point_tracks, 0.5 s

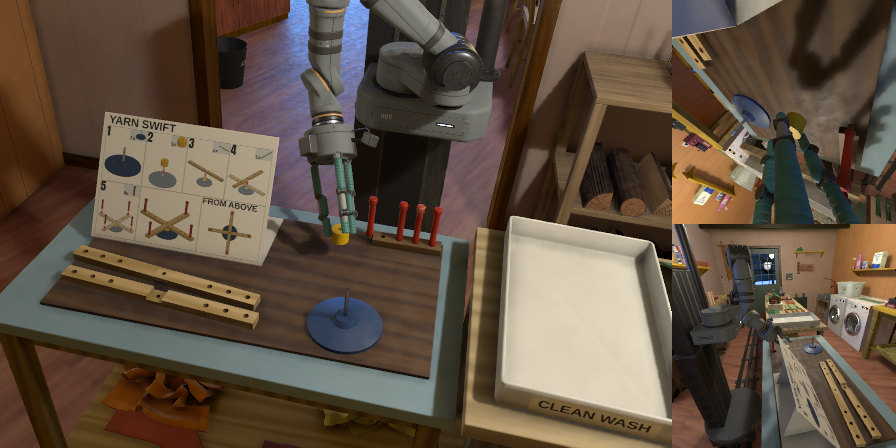R 11 8 1233, 13 99 -9, -23 12 97, 41. Base. Camera 820, 6 -81 -59
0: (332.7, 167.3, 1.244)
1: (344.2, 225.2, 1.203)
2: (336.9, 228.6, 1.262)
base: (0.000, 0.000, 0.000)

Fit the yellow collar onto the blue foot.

0: (347.0, 182.0, 1.127)
1: (355.6, 247.0, 1.089)
2: (349.8, 249.4, 1.139)
